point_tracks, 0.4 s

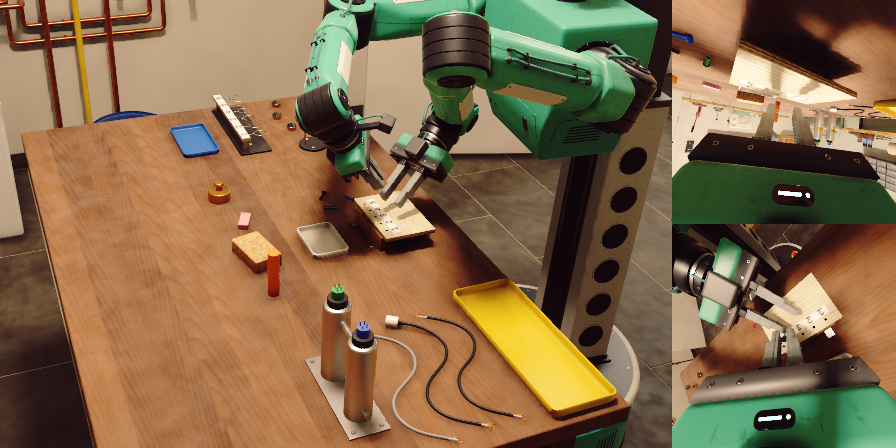R 75 -82 1626, 47 54 70, -3 80 -60, 9. L 108 -51 1658, -58 79 -20, 72 39 -57, 26. Camera 1713, 4 -84 -53
0: (345.7, 139.1, 1.542)
1: (375.7, 172.5, 1.634)
2: (375.6, 184.7, 1.617)
10: (428.3, 146.9, 1.683)
11: (401.6, 200.5, 1.645)
12: (383.2, 191.5, 1.672)

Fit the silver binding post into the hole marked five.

0: (347.3, 141.1, 1.575)
1: (367.8, 177.9, 1.672)
2: (367.3, 188.6, 1.655)
10: (439.1, 159.6, 1.674)
11: (413.3, 214.2, 1.637)
12: (394.5, 205.1, 1.663)
